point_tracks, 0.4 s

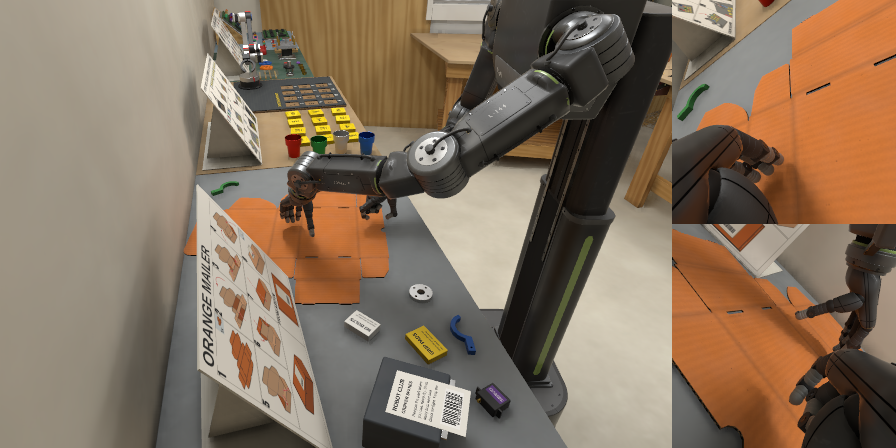R 106 -11 1140, -12 84 53, -95 5 -30, 29, tips 13 11 91, 13 68 91, 5 37 63, -8 34 55, -18 32 50. L -82 3 1108, 8 88 46, 47 38 -80, 81, tips 12 11 103, 18 -89 104, 4 -89 105, -11 -90 102, -24 -88 86. Base. Camera 1463, -1 -82 -57
0: (384.5, 177.6, 1.076)
1: (384.6, 218.4, 1.147)
2: (367.3, 219.3, 1.133)
3: (0.013, 0.011, 0.091)
4: (0.013, 0.068, 0.091)
5: (0.005, 0.037, 0.063)
6: (-0.008, 0.034, 0.055)
7: (-0.018, 0.032, 0.050)
10: (297.1, 180.0, 1.052)
11: (311.1, 232.1, 1.068)
12: (294.7, 216.9, 1.148)
13: (0.012, 0.011, 0.103)
14: (0.018, -0.089, 0.104)
15: (0.004, -0.089, 0.105)
16: (-0.011, -0.090, 0.102)
17: (-0.024, -0.088, 0.086)
base: (0.000, 0.000, 0.000)

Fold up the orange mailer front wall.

0: (384.3, 177.5, 1.076)
1: (384.9, 218.3, 1.147)
2: (367.6, 219.3, 1.133)
3: (0.013, 0.012, 0.090)
5: (0.006, 0.037, 0.063)
6: (-0.009, 0.034, 0.055)
10: (295.7, 185.4, 1.070)
11: (311.0, 236.4, 1.079)
12: (294.1, 223.4, 1.161)
15: (0.004, -0.089, 0.106)
